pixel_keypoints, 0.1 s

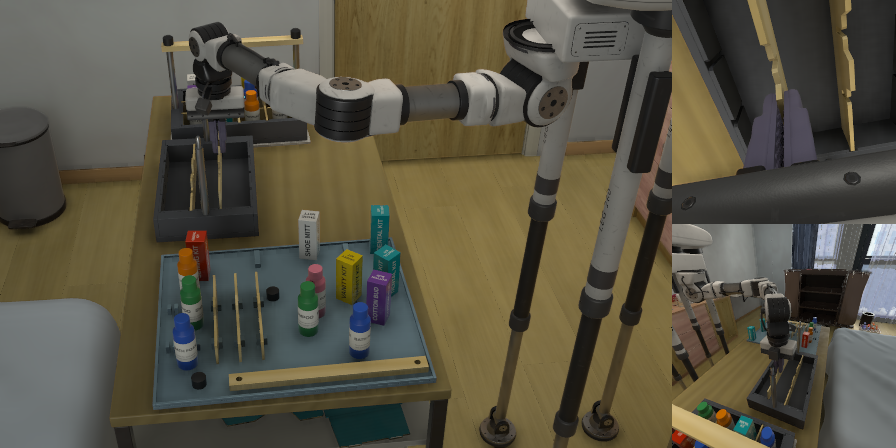R -237 -159 1706, -1 81 58, -99 6 -9, 3. Base. Camera 959, 0 -82 -58

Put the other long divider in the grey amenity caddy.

R379312505388392505379392505 B500500500
